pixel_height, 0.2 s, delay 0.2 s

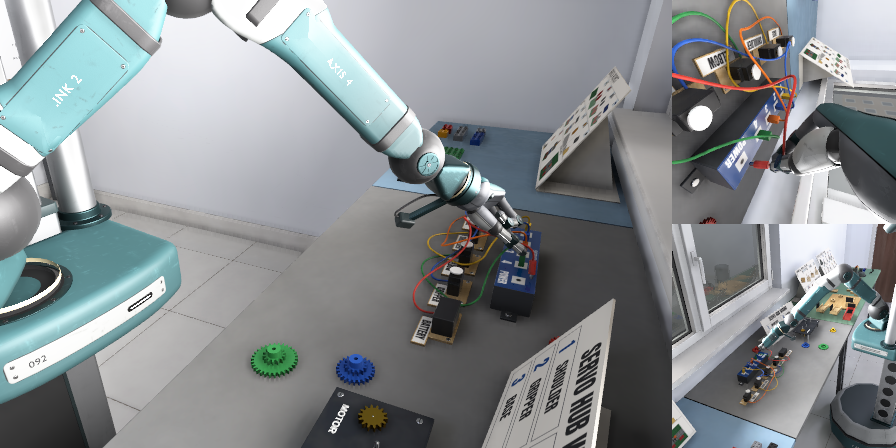R 288 353 657, 63 69 -35, 49 -1 87, 0, tips 13 41 126, 17 49 125, 6 45 62. Base. Camera 452, 0 44 90, 100 -1 0

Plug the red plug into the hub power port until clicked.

R517247096t503519494i503486494m500500500
